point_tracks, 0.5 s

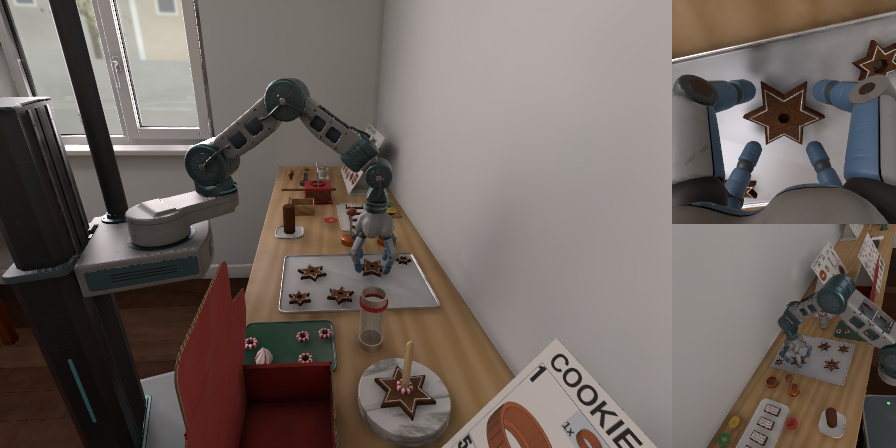R 106 107 993, -2 91 42, 62 33 -71, 86, tips 0 -52 157, 52 0 157, 0 52 157, -52 0 157. Base. Camera 540, 2 -91 -42
0: (374.2, 222.2, 0.944)
1: (359.2, 252.7, 1.031)
2: (384.8, 267.7, 0.956)
3: (0.000, -0.052, 0.157)
4: (0.052, 0.000, 0.157)
5: (0.000, 0.052, 0.157)
6: (-0.052, 0.000, 0.157)
base: (0.000, 0.000, 0.000)

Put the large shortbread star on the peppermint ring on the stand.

0: (374.0, 226.2, 0.949)
1: (359.2, 256.2, 1.036)
2: (384.7, 271.4, 0.961)
3: (0.000, -0.053, 0.157)
